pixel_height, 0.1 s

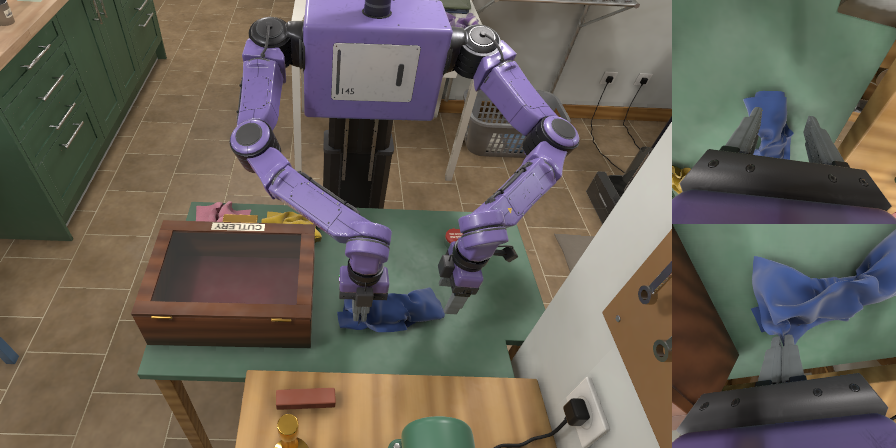R 85 862 541, 0 100 -9, 100 0 0, 5. L 274 833 572, -8 100 0, 0 0 -100, 60. Base. Camera 931, 3 73 68, 100 -4 0

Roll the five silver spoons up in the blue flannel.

R359308075499500500499 L448294097 B500500500
